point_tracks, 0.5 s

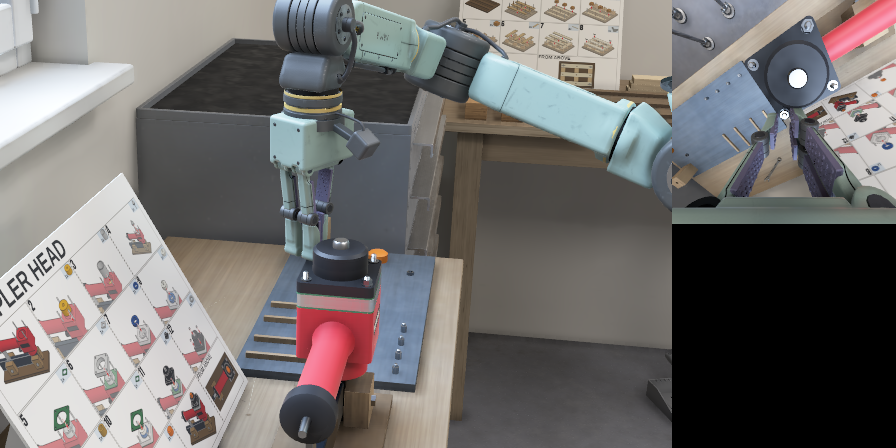R -28 17 1196, -2 94 34, -64 25 -72, 15. Base. Camera 628, 3 -94 -34
0: (311.4, 135.8, 1.155)
1: (319.8, 234.5, 1.208)
2: (299.7, 242.3, 1.183)
base: (0.000, 0.000, 0.000)

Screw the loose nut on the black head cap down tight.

0: (315.7, 135.5, 1.158)
1: (326.0, 237.3, 1.201)
2: (301.2, 238.4, 1.196)
